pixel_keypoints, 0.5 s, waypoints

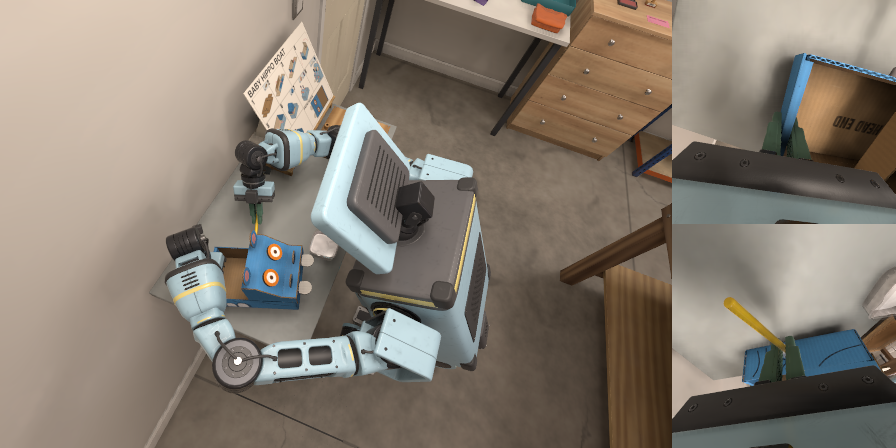R -245 -14 1055, -4 86 50, 100 5 0, 7. L -359 151 992, -1 49 87, 100 4 -1, 9. Base. Camera 1881, 12 -48 -87

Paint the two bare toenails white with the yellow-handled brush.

R413440504413493504419493504 L363551500381576500374575500
